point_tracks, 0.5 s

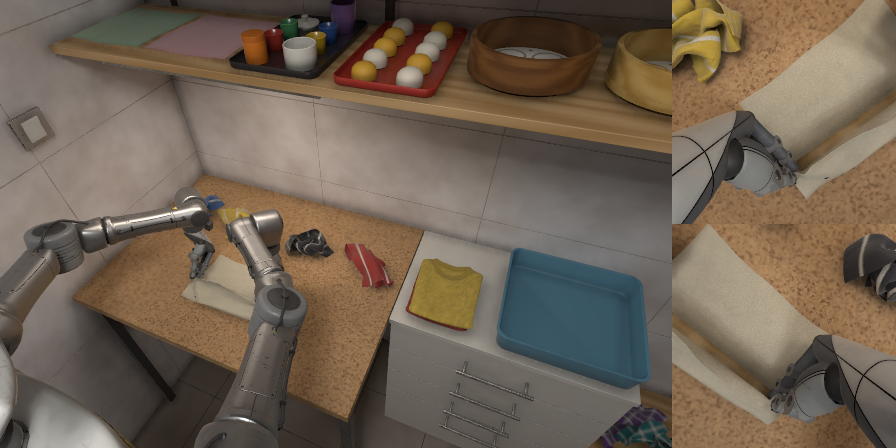R -220 212 1185, -25 97 -8, 27 15 95, 0, tips 17 44 135, 26 55 136, 6 50 135, -11 47 60. L -435 154 1261, -32 95 -6, -32 -17 -93, 0, tips 18 -46 135, 27 -59 137, 7 -52 133, -11 -47 60. Base. Camera 1806, -5 -72 -69
0: (269.6, 256.0, 1.194)
1: (257.1, 296.5, 1.175)
2: (260.2, 296.4, 1.194)
3: (0.017, 0.044, 0.135)
4: (0.026, 0.055, 0.136)
5: (0.006, 0.050, 0.135)
6: (-0.011, 0.047, 0.060)
10: (206.5, 236.2, 1.268)
11: (191.2, 273.1, 1.252)
12: (195.3, 273.4, 1.270)
13: (0.018, -0.046, 0.135)
14: (0.027, -0.059, 0.137)
15: (0.007, -0.052, 0.133)
16: (-0.011, -0.047, 0.060)
base: (0.000, 0.000, 0.000)

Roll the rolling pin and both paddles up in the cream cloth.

0: (269.5, 256.5, 1.192)
1: (257.1, 297.1, 1.173)
2: (260.2, 296.9, 1.192)
3: (0.019, 0.063, 0.127)
4: (0.023, 0.043, 0.132)
5: (0.006, 0.043, 0.131)
10: (206.4, 236.1, 1.268)
11: (191.1, 273.0, 1.252)
12: (195.3, 273.3, 1.270)
13: (0.020, -0.064, 0.128)
14: (0.023, -0.046, 0.132)
15: (0.006, -0.050, 0.131)
